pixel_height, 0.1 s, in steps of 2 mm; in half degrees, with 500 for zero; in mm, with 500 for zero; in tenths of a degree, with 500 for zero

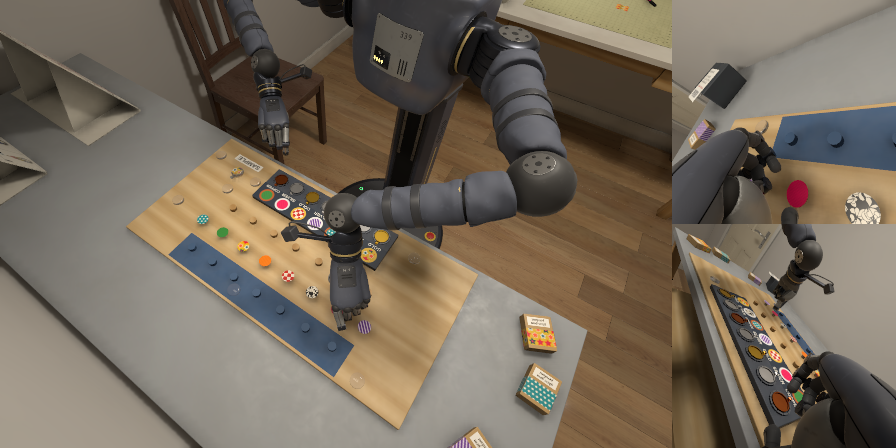R -133 697 688, 6 94 -33, 18 -34 -92, 24, tips 23 23 109, 16 80 111, 6 43 78, -10 40 67, -21 39 60. L 12 726 262, 0 100 -1, -9 1 100, 24, tips 16 -20 107, 16 -74 108, 6 -44 74, -10 -40 66, -21 -39 59. Base. Camera 1582, 0 84 54, 100 -1 0

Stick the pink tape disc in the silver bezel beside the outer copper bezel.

R284149443500500500509t546553483i507557493m497581544r494551554l492521540 L339306428500500500501t500500500i500500500m500500500r500500500l500500500 B500500500
